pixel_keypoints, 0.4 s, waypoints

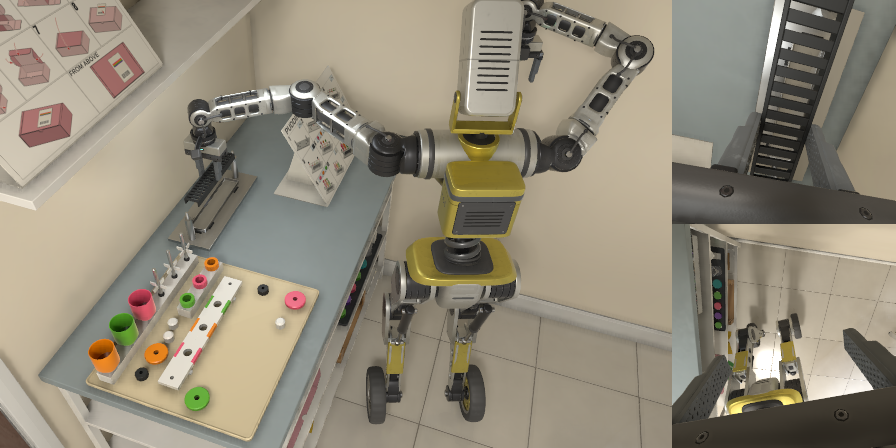R 510 -427 1648, -2 72 70, 100 -1 4, 110. L -372 -148 1672, -2 72 69, -95 -22 20, 44. Base. Camera 1250, 2 -72 -70

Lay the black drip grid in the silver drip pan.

R683222500 L369387546367432543383436544 B500500500
